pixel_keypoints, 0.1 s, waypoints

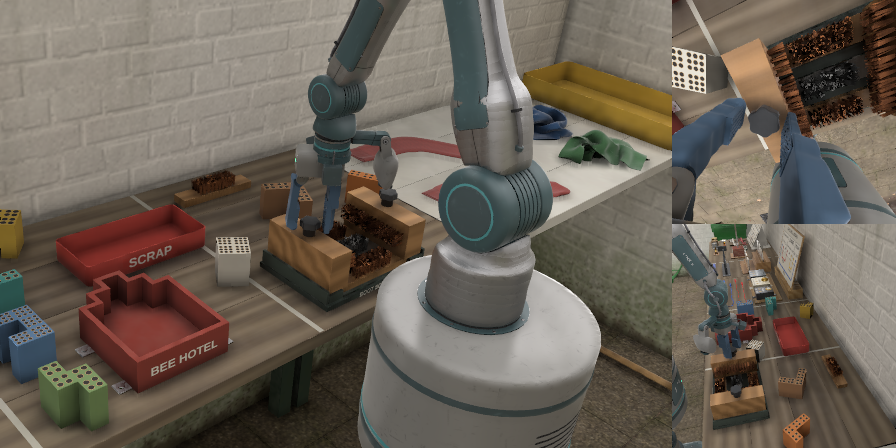R -24 0 1473, -11 87 48, 99 3 16, 48. Base. Camera 843, 11 -87 -48

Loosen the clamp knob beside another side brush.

R490415490469495505498515476 B500500500
